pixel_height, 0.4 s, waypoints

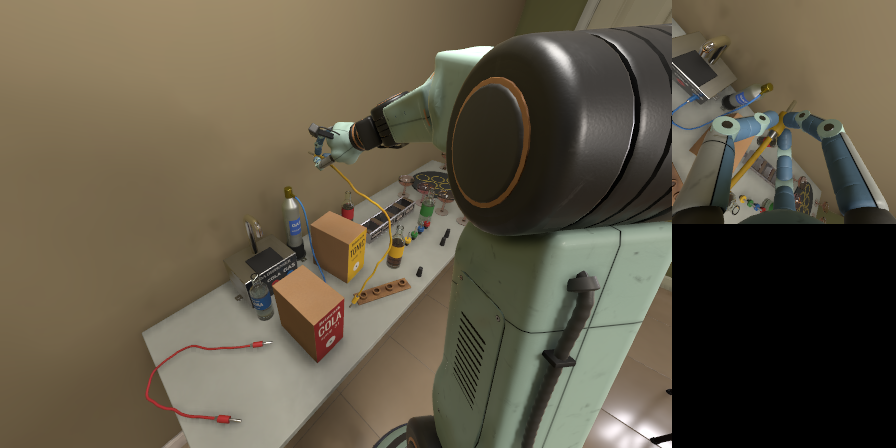R -39 270 634, -59 52 62, 45 -43 79, 11, tips 0 -16 145, 8 3 145, -13 8 146. Base. Head -38 38. Camera 771, 0 62 79, 100 0 0

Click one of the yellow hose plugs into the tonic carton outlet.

R320154501500500500489t500505498i499499499m504494497
